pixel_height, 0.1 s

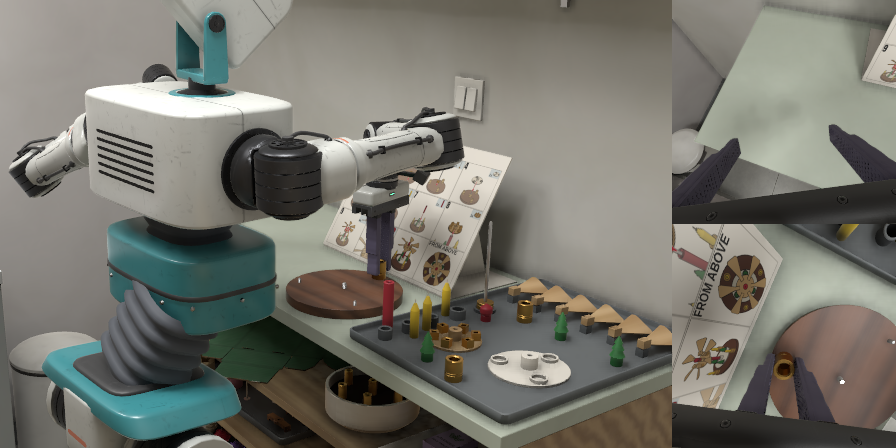R 96 574 1690, 0 100 0, -61 0 -79, 28. L -286 459 1931, 24 87 44, 88 0 -48, 128. Base. Camera 618, 1 28 96, 100 -2 0

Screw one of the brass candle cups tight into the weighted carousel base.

R378266043500541500497 L201178159 B500500500
